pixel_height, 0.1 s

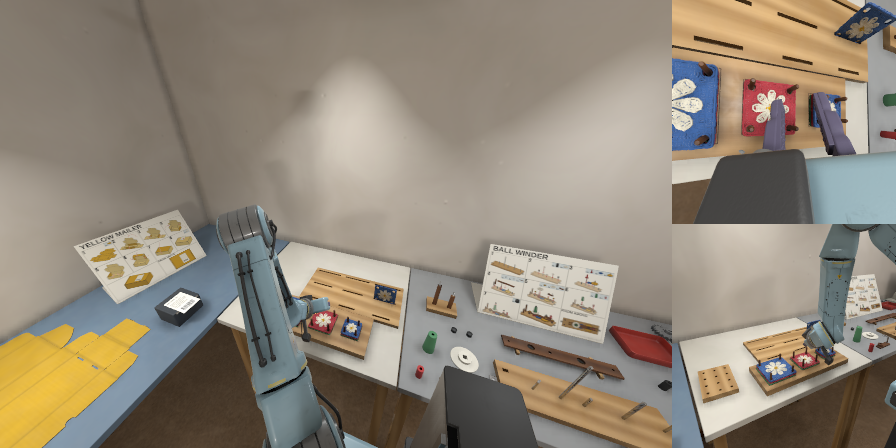R -63 693 583, 46 62 63, 86 -49 -14, 30. Base. Camera 818, 0 50 87, 100 0 0

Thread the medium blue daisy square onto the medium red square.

R332299134493524528500 B500500500
